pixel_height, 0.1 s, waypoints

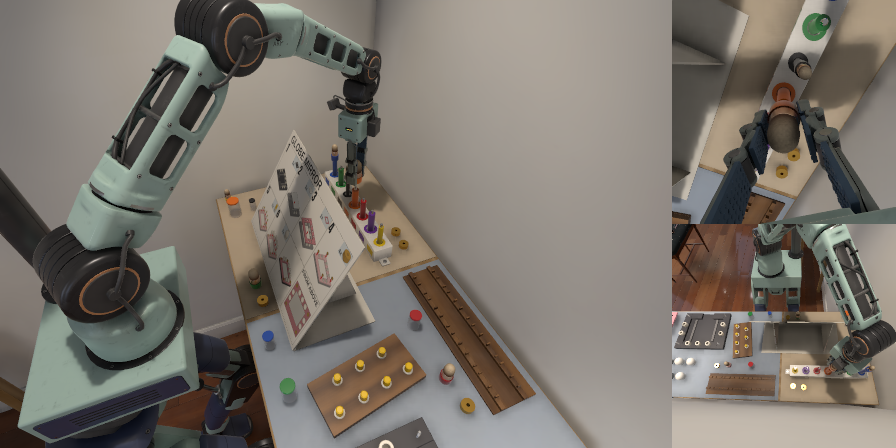R 51 563 767, 0 100 0, 48 0 88, 32. Base. Camera 714, 0 70 71, 100 0 0

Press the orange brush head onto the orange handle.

R355178132500500500489 B500500500
